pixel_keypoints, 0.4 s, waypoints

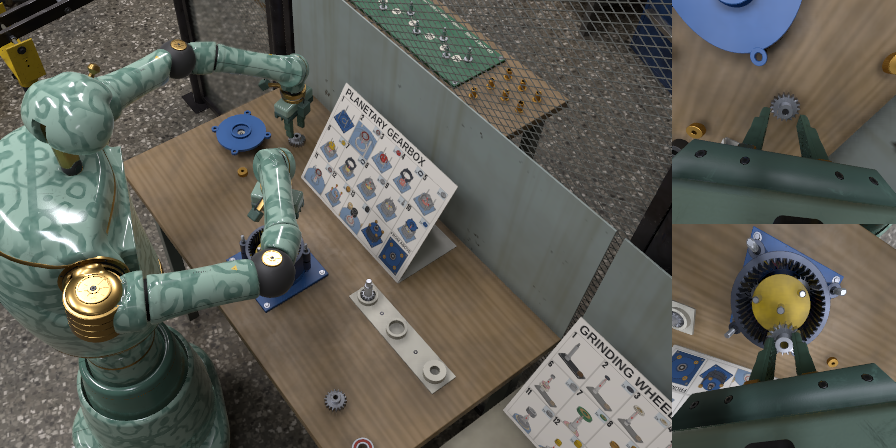R -132 4 1727, 0 61 79, -96 -23 18, 23. L -112 -266 2026, 0 60 80, 59 -65 49, 38. Base. Camera 1511, 0 -60 -80

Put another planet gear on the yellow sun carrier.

R441459506451509507438504505 L458318511466356510453374510
